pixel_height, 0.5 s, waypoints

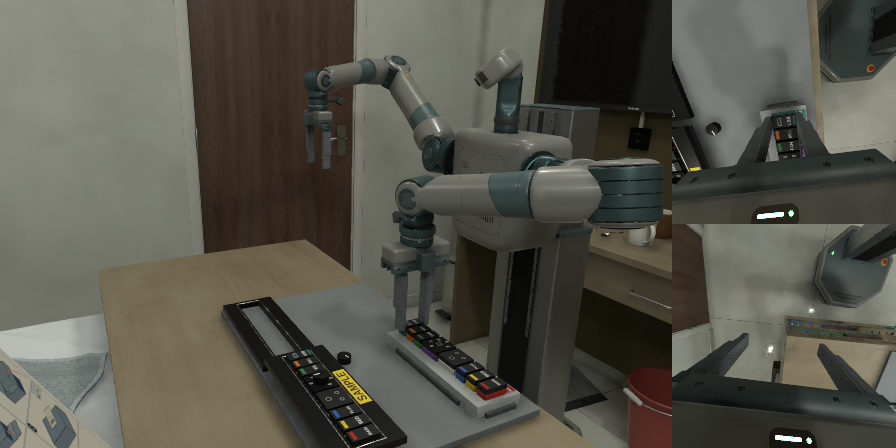R -57 290 1709, 0 100 0, 40 0 -92, 128. L 156 483 953, 0 100 1, 90 0 44, 44. Base. Camera 545, 0 28 96, 100 -1 0

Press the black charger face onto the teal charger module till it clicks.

R317161255500500500500 L411325049500500500487 B500500500
